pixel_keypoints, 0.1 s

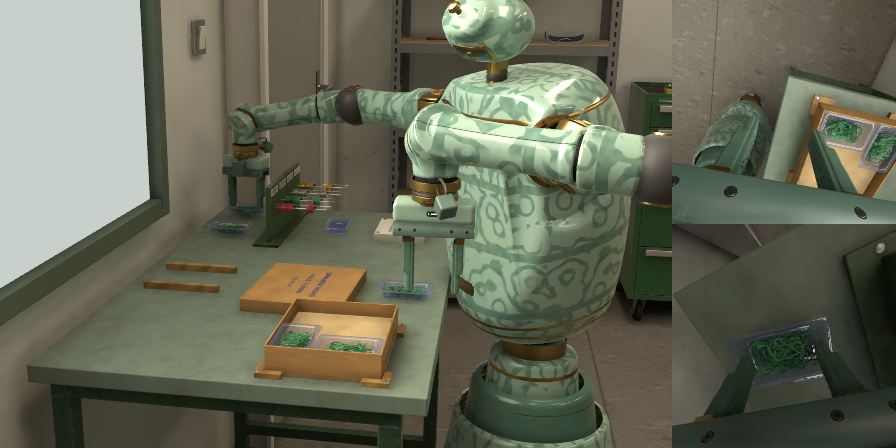R -227 -54 2261, -1 97 26, 93 10 -36, 64. L 136 83 1260, 0 96 26, -99 -4 16, 54. Base. Camera 1367, 0 -97 -26

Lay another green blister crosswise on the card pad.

R410373490395441491427445490 L600463500571584500624588500 B500500500
